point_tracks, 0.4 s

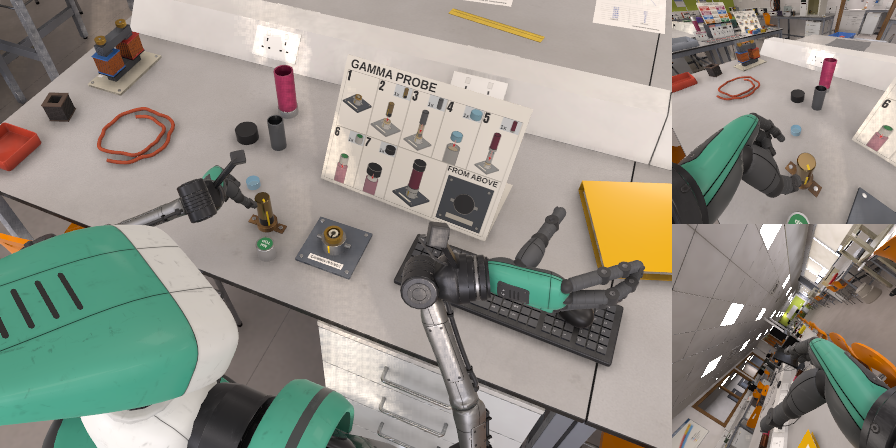R 323 22 715, 82 -54 18, 52 58 -62, 96, tips 15 -12 123, 21 106 124, 4 106 125, -13 107 122, -28 104 102. L -197 -65 1214, 49 27 83, 56 63 -54, 38, tips 15 -11 124, 15 -84 125, 6 -43 74, -10 -40 66, -22 -39 60. Base. Camera 1019, -4 -63 -78
0: (519.6, 294.9, 0.694)
1: (557.2, 214.2, 0.751)
2: (631.7, 270.1, 0.679)
3: (0.015, -0.012, 0.123)
4: (0.021, 0.106, 0.124)
5: (0.004, 0.106, 0.125)
6: (-0.013, 0.107, 0.122)
7: (-0.028, 0.104, 0.102)
10: (204.4, 173.1, 1.114)
11: (249.1, 200.7, 1.198)
12: (236.3, 184.3, 1.229)
13: (0.015, -0.011, 0.124)
14: (0.015, -0.084, 0.125)
15: (0.006, -0.043, 0.074)
16: (-0.010, -0.040, 0.066)
17: (-0.022, -0.039, 0.060)
base: (0.000, 0.000, 0.000)

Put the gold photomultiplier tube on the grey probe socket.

0: (519.7, 294.9, 0.694)
1: (557.4, 214.3, 0.751)
2: (631.8, 270.1, 0.679)
10: (215.7, 179.7, 1.135)
11: (257.9, 205.0, 1.222)
12: (247.1, 191.4, 1.247)
13: (0.015, -0.016, 0.124)
14: (0.015, -0.077, 0.125)
16: (-0.009, -0.040, 0.066)
17: (-0.021, -0.039, 0.060)
